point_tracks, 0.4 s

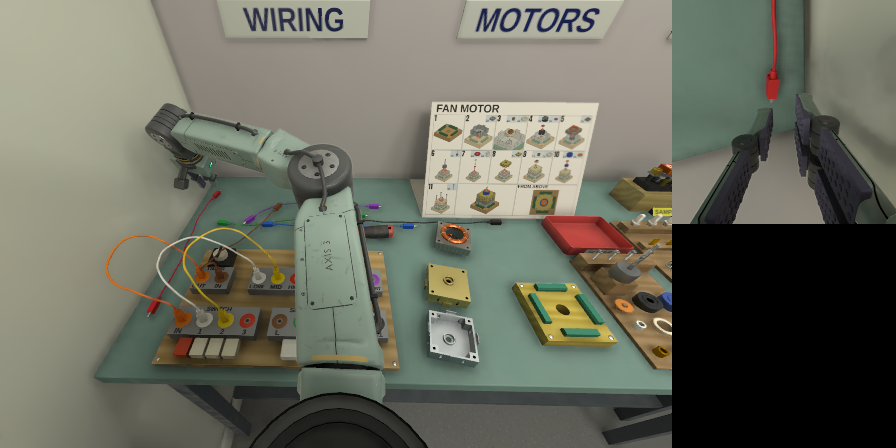R -369 -126 769, -15 28 95, -96 -27 -7, 19. Base. Camera 503, 0 -73 -69
0: (192.9, 158.4, 0.656)
1: (214.4, 181.5, 0.771)
2: (200.9, 177.7, 0.768)
base: (0.000, 0.000, 0.000)

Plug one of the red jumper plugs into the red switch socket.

0: (196.3, 163.5, 0.667)
1: (217.1, 185.4, 0.782)
2: (203.8, 181.7, 0.779)
